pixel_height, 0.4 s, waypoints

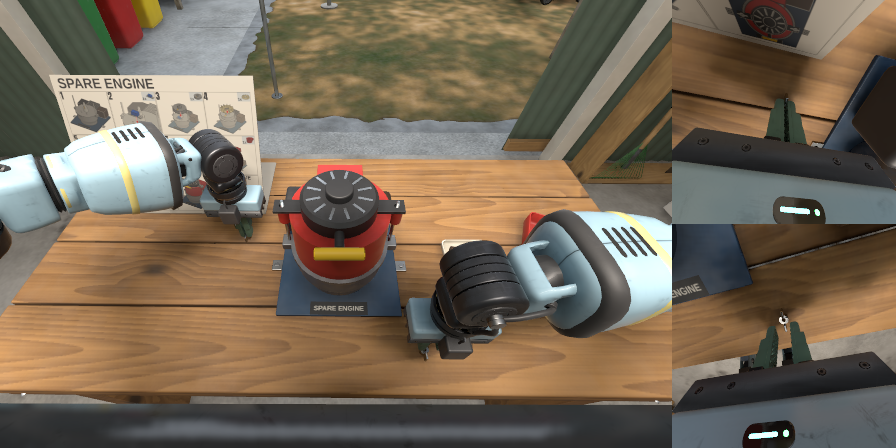R 155 489 139, 1 100 0, 100 -1 -1, 18. L -202 522 391, 0 100 0, 100 0 -2, 3. Base. Head 0 52. Camera 545, 0 79 62, 100 0 0

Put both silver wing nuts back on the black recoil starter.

R425346025500501500500 L245229023500500500497 B500500500
